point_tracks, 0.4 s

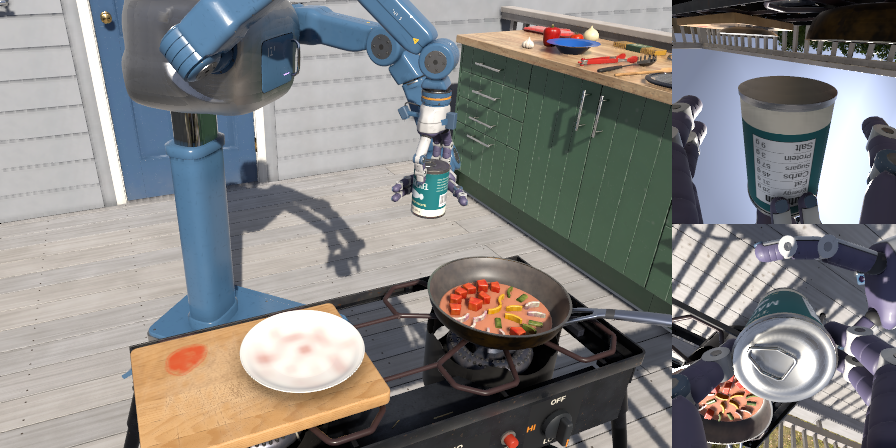R 201 -113 1186, 0 89 46, 56 -38 73, 64, tips 0 -41 145, 12 39 147, -12 40 146. L 206 -61 1228, -30 44 -85, 95 13 -27, 126, tips 0 75 145, 12 -74 147, -12 -74 147. Camera 1394, 0 -89 -46
0: (433.6, 115.3, 1.130)
1: (420.4, 176.5, 1.155)
2: (437.5, 164.2, 1.216)
3: (0.000, -0.041, 0.145)
4: (0.012, 0.039, 0.147)
5: (-0.012, 0.040, 0.146)
10: (436.0, 175.4, 1.329)
11: (461.7, 199.5, 1.208)
12: (395.6, 191.5, 1.247)
13: (0.000, 0.075, 0.145)
14: (0.012, -0.074, 0.147)
15: (-0.012, -0.074, 0.147)

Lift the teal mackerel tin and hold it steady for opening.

0: (433.5, 114.5, 1.130)
1: (421.9, 174.7, 1.160)
2: (436.1, 164.6, 1.211)
3: (0.000, -0.006, 0.134)
4: (0.012, 0.008, 0.140)
5: (-0.012, 0.011, 0.139)
10: (432.6, 183.8, 1.289)
11: (454.5, 209.1, 1.170)
12: (395.0, 201.6, 1.204)
13: (0.000, 0.063, 0.145)
14: (0.012, -0.061, 0.147)
15: (-0.012, -0.061, 0.147)
